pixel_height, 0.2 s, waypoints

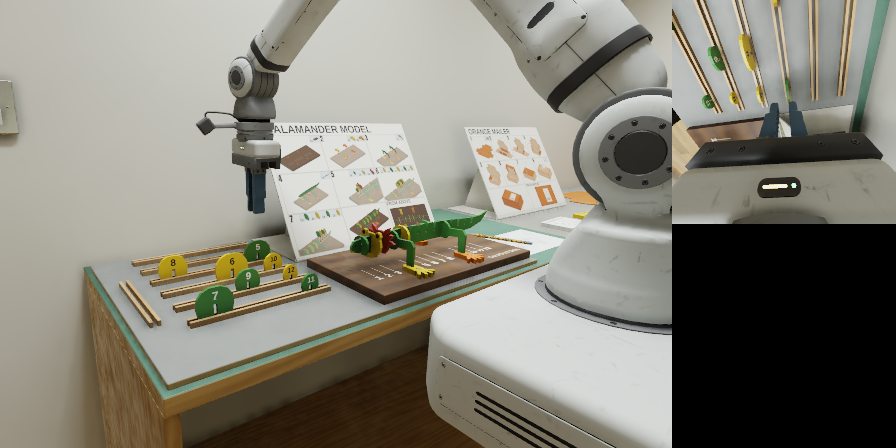R -145 166 803, 0 100 0, -56 0 83, 14. Base. Camera 293, 1 24 97, 100 -2 0

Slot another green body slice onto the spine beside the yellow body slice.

R250220097500494500500 B500500500
